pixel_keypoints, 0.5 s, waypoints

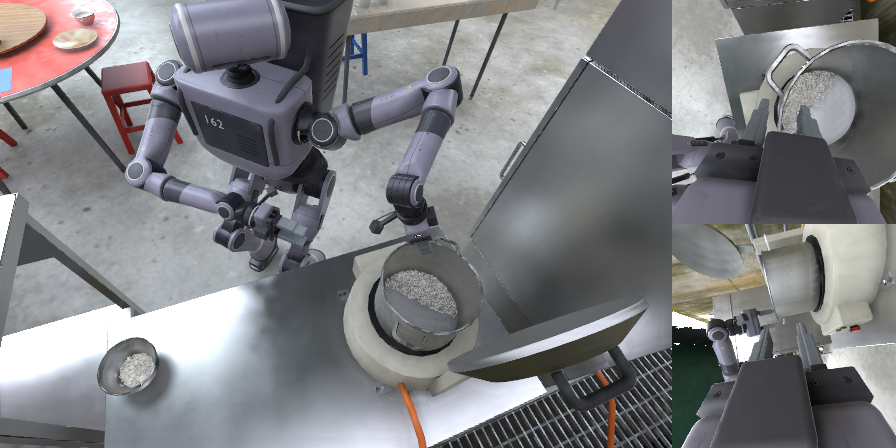R -90 32 864, 92 38 -14, -10 55 83, 36. L 221 43 834, 39 53 75, 2 81 -58, 42. Camera 974, 3 -58 -82

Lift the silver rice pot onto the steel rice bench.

R424491500 L575501548587550546583524539
